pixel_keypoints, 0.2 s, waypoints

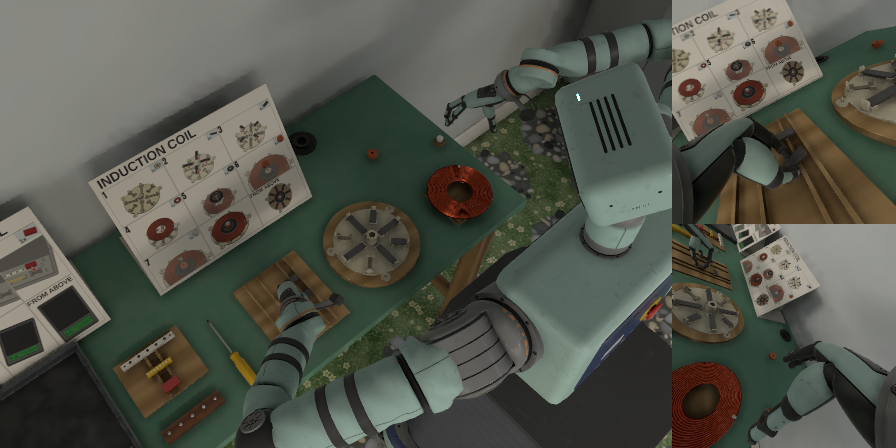R 295 -217 1315, 0 54 84, -96 -22 14, 81, tips 13 -10 103, 20 89 104, 5 90 105. L -74 161 1296, 26 27 92, 67 64 -38, 4, tips 13 -28 104, 13 -52 105, 5 -36 60. Base. Camera 1960, 0 -53 -84

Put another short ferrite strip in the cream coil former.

R644291500t500500500m500500500 L446586489468606491462598489t500496499i500503499m500500499 B500500500
